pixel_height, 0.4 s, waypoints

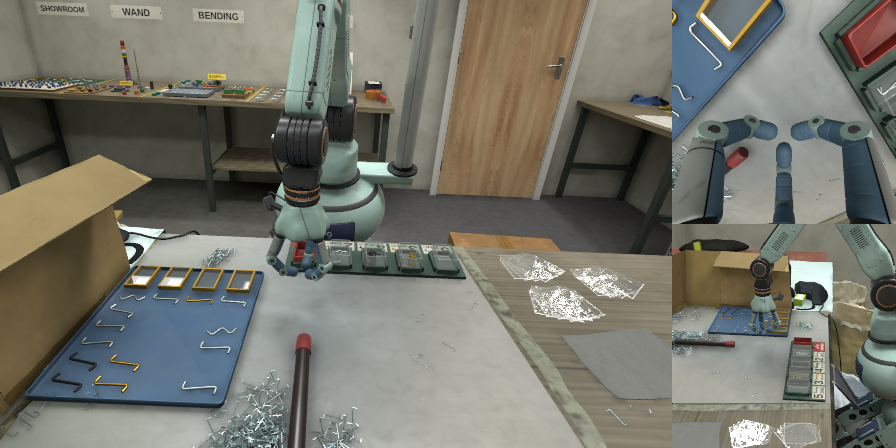R -45 421 622, 1 100 1, 95 -1 30, 18, tips 0 -17 133, 14 9 132, -15 8 133. Base. Camera 488, 2 45 89, 100 -4 0

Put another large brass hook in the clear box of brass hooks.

R219302063500555502501t500499500i501500500m500500500
